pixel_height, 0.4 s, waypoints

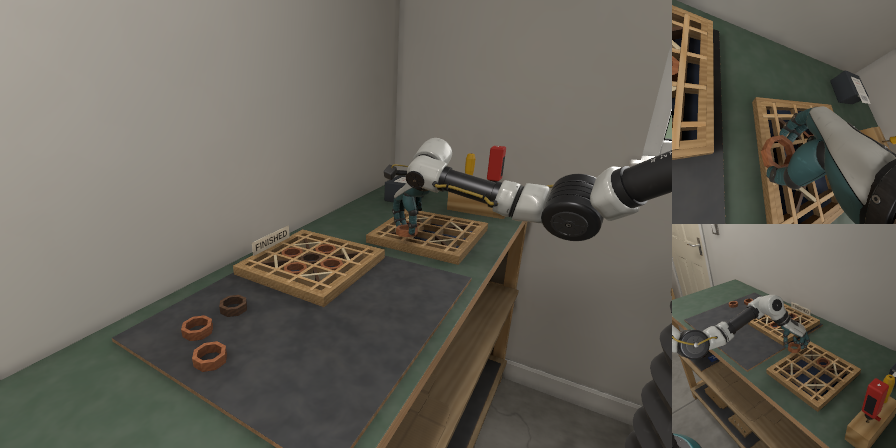R 179 398 990, 4 100 -7, -32 8 94, 49, tips 16 16 125, 21 80 126, 3 79 126, -10 40 66, -21 39 59. Base. Camera 469, -1 36 93, 100 2 0

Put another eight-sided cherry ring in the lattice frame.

R419223062493509500485t501510499i500496500m500496499r500500500l500500500 B500500500
